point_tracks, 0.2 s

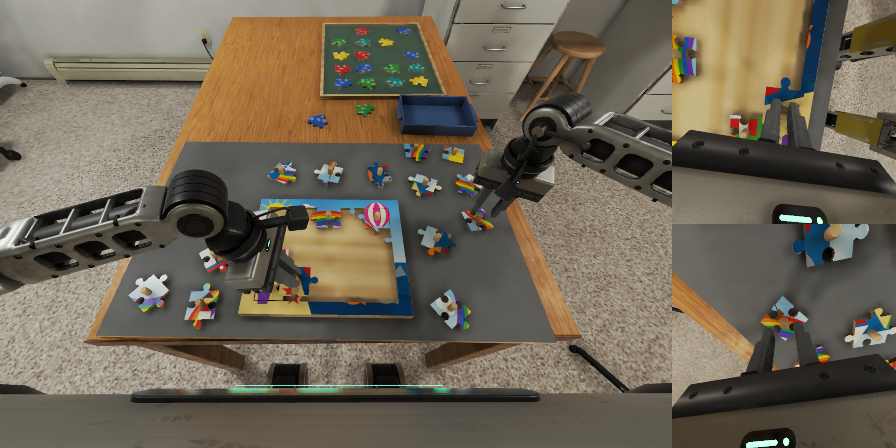R 309 -33 560, 0 54 84, -91 -35 22, 26. L -74 89 462, 38 53 76, -9 84 -54, 10. Base. Head 0 57. Camera 514, 0 -54 -84
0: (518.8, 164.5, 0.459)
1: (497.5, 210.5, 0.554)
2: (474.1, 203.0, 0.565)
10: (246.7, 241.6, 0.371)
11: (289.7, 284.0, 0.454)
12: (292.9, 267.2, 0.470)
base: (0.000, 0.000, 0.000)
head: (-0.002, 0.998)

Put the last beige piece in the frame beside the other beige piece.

0: (517.6, 165.8, 0.461)
1: (496.7, 211.3, 0.557)
2: (473.4, 203.8, 0.567)
10: (247.6, 242.4, 0.374)
11: (290.7, 281.6, 0.459)
12: (292.8, 270.4, 0.470)
